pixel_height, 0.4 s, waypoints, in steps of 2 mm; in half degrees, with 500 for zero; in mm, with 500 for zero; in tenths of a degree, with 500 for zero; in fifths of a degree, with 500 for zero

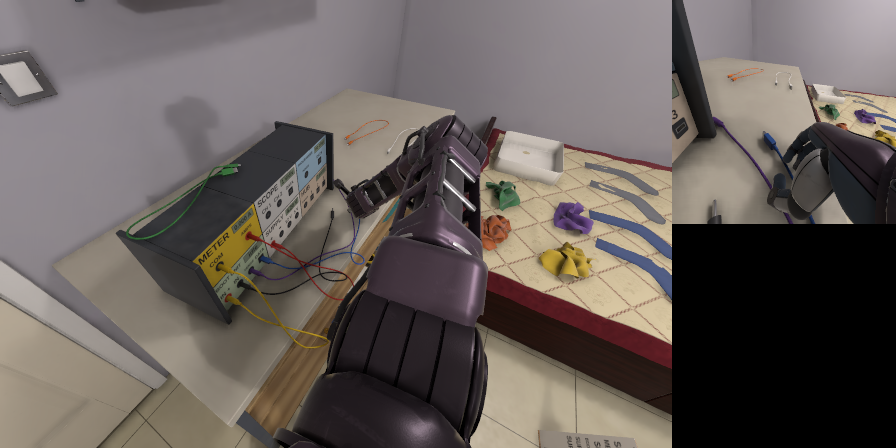R 59 555 636, -37 84 40, 73 0 69, 8, tips 14 25 90, 15 54 91, 6 37 60, -8 34 55, -18 32 48. Base. Head -65 44. Camera 1369, 0 70 71, 100 0 0

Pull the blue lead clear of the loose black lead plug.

R355201419500500500501t500499500i500501500m500500502r500500500l500500501 B500500500
